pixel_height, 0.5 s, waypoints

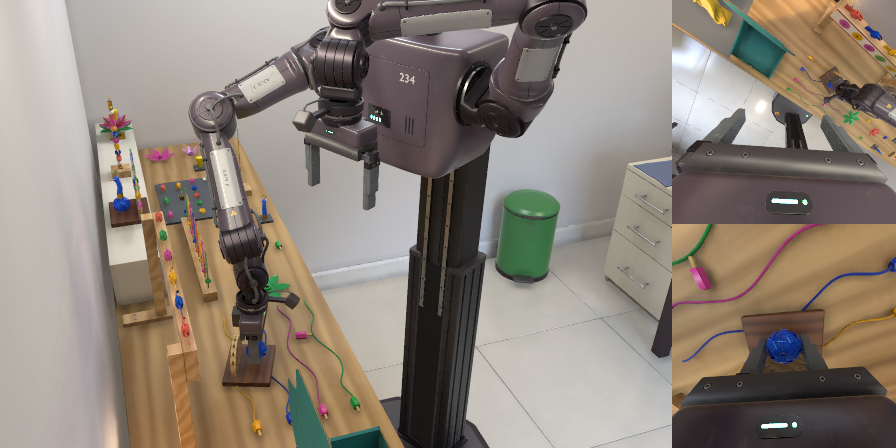R -176 1034 1228, 0 100 0, -2 0 -100, 47. L 8 523 1020, 0 100 0, -73 0 68, 110. Base. Camera 1083, 0 50 87, 100 0 0

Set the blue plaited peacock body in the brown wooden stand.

R256356032500500500511 L340188560 B500500500
